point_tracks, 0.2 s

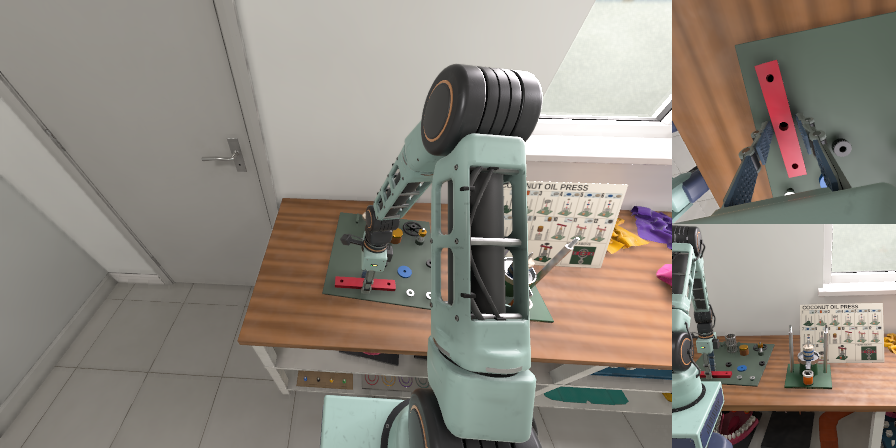R 95 182 814, -6 70 71, 7 -71 71, 43. Base. Camera 737, 0 -70 -71
0: (370.8, 257.2, 0.729)
1: (365.0, 288.9, 0.792)
2: (364.8, 271.7, 0.837)
base: (0.000, 0.000, 0.000)

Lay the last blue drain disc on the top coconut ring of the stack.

0: (370.9, 256.9, 0.726)
1: (365.1, 289.4, 0.787)
2: (364.9, 270.8, 0.835)
